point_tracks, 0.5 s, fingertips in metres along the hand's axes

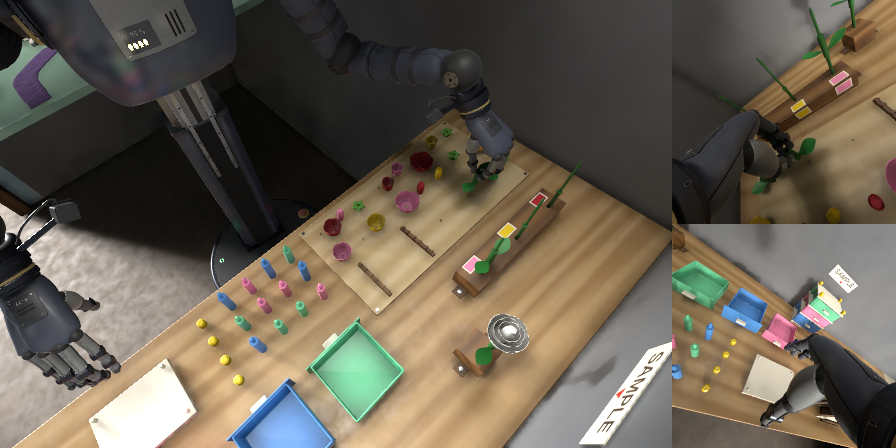R -365 174 557, 10 51 85, 54 70 -48, 96, tips 15 -12 123, 21 106 124, 4 106 125, -13 107 122, -28 104 102. L 314 -116 788, 10 51 85, -69 -59 43, 3, tips 15 -36 124, 24 -57 126, 6 -51 125, -10 -40 60, -21 -39 54. Base. Camera 742, -10 -51 -85
0: (37.7, 311.4, 0.454)
1: (92.0, 304.8, 0.584)
2: (108.6, 368.1, 0.529)
3 thumb: (0.015, -0.012, 0.123)
4 index: (0.021, 0.106, 0.124)
5 middle: (0.004, 0.106, 0.125)
6 ring: (-0.013, 0.107, 0.122)
7 little: (-0.028, 0.104, 0.102)
10: (493.2, 130.2, 0.686)
11: (473.5, 167.6, 0.793)
12: (482.4, 173.1, 0.783)
13 thumb: (0.015, -0.036, 0.124)
14 index: (0.024, -0.057, 0.126)
15 middle: (0.006, -0.051, 0.125)
16 ring: (-0.010, -0.040, 0.060)
17 little: (-0.021, -0.039, 0.054)
base: (0.000, 0.000, 0.000)

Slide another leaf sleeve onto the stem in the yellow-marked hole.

0: (37.7, 311.6, 0.454)
1: (92.0, 304.9, 0.584)
2: (108.6, 368.3, 0.529)
10: (523.2, 94.2, 0.572)
11: (496.5, 143.8, 0.679)
12: (505.8, 149.3, 0.670)
13 thumb: (0.016, -0.041, 0.123)
14 index: (0.023, -0.052, 0.125)
15 middle: (0.007, -0.051, 0.125)
16 ring: (-0.010, -0.042, 0.059)
17 little: (-0.021, -0.040, 0.053)
